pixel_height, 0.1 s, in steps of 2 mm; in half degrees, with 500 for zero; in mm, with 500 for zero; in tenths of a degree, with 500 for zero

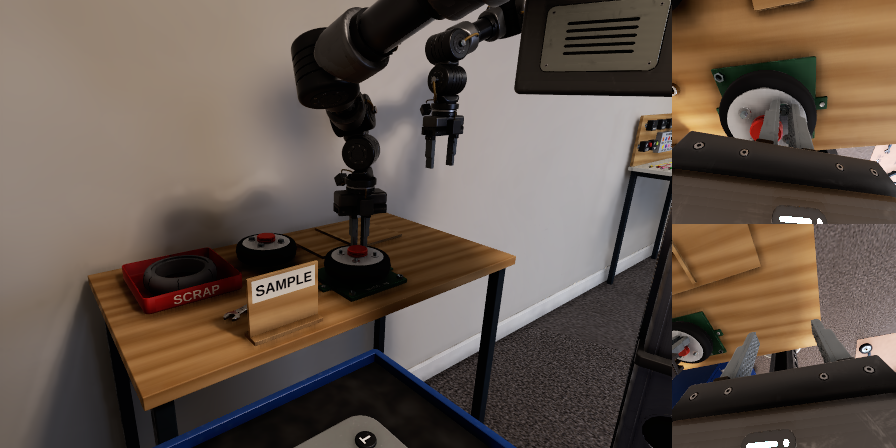R 279 188 1141, 0 100 0, 80 0 60, 70. L 56 341 930, 0 100 0, 96 0 29, 13. Base. Camera 1255, 0 30 95, 100 -1 0

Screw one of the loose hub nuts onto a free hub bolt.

R439161533 L358241457500559500497 B500500500
